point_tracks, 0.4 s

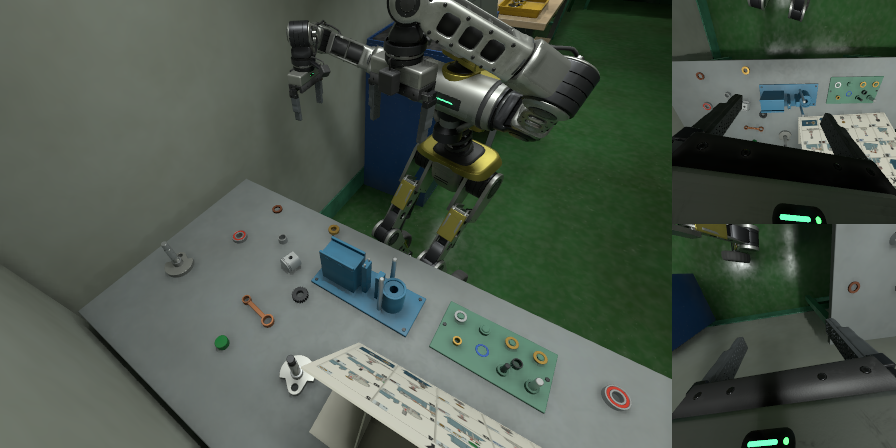R -84 -369 996, 6 67 74, -50 66 -56, 110. L 121 -198 620, 6 66 75, 66 54 -52, 110. Base. Camera 764, -5 -66 -75
0: (303.4, 67.2, 0.906)
1: (319.3, 97.4, 1.032)
2: (296.7, 116.1, 0.960)
10: (402.7, 58.7, 0.530)
11: (423.0, 135.6, 0.586)
12: (372.5, 111.3, 0.654)
base: (0.000, 0.000, 0.000)

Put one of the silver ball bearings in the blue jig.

0: (303.4, 67.4, 0.905)
1: (319.2, 97.5, 1.031)
2: (296.8, 116.4, 0.958)
10: (403.7, 58.8, 0.530)
11: (423.8, 135.8, 0.585)
12: (373.2, 111.3, 0.653)
base: (0.014, 0.000, -0.035)
